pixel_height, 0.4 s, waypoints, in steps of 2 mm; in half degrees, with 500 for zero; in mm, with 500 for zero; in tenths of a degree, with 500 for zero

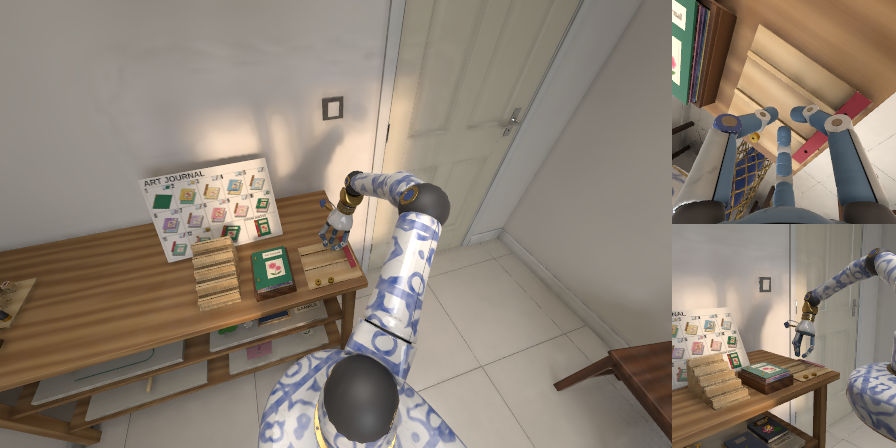R -19 712 629, -33 93 -15, 89 36 28, 18, tips 0 -16 147, 15 9 147, -15 9 147. Base. Camera 1600, 0 70 71, 100 0 0

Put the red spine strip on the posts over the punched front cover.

R350243435518501460501t500500500i501501500m500501500 B500500500
